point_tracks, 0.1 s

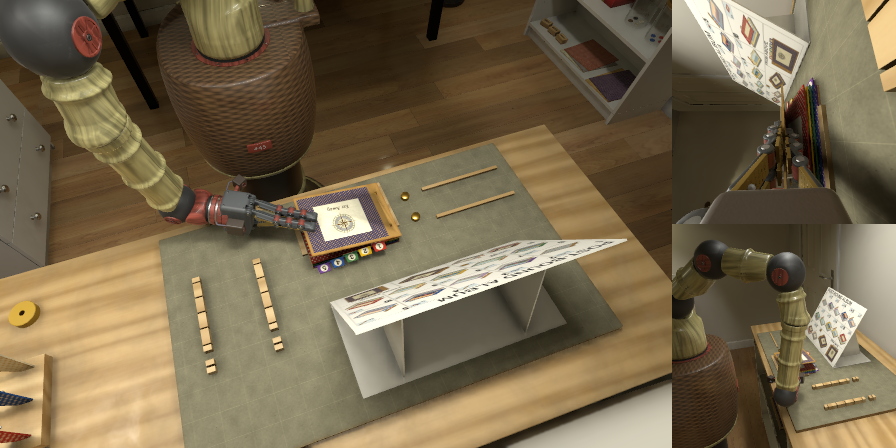R -59 -1 899, 99 15 2, -10 56 82, 2. Base. Camera 831, -4 -52 -85
0: (250.8, 214.0, 0.896)
1: (307.2, 219.5, 0.890)
2: (306.7, 225.3, 0.908)
base: (0.000, 0.000, 0.000)

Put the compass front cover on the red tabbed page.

0: (250.9, 213.8, 0.896)
1: (307.5, 217.2, 0.883)
2: (306.6, 227.2, 0.914)
